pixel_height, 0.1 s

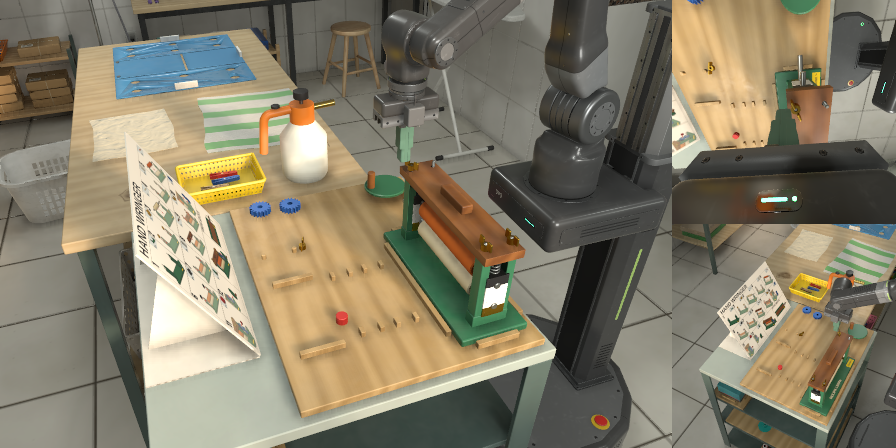R 118 510 964, 0 100 0, 94 0 33, 0. Base. Camera 741, -1 57 82, 100 2 0

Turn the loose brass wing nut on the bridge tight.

R403157223 B500500500
